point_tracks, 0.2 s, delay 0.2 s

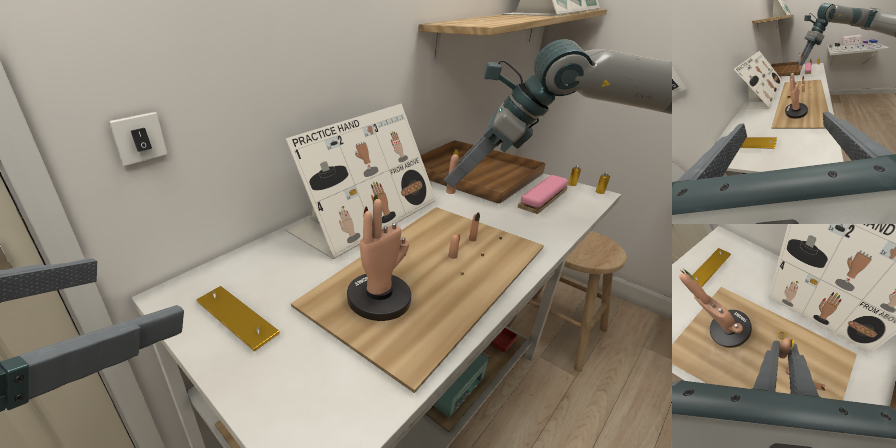R 238 -95 801, -49 61 63, 41 -48 78, 16. L -203 68 376, 52 -10 85, 84 26 -48, 128. Base. Camera 555, -3 -86 -51
0: (497.0, 131.2, 0.726)
1: (451.2, 179.4, 0.788)
2: (454.3, 172.6, 0.815)
10: (-49.3, 338.0, 0.275)
11: (170.2, 324.0, 0.341)
12: (79.5, 269.8, 0.412)
base: (0.000, 0.000, 0.000)

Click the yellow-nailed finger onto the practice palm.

0: (478.9, 124.0, 0.712)
1: (435.8, 177.2, 0.757)
2: (434.1, 173.0, 0.774)
10: (-49.4, 338.2, 0.275)
11: (170.1, 323.9, 0.340)
12: (79.4, 269.7, 0.412)
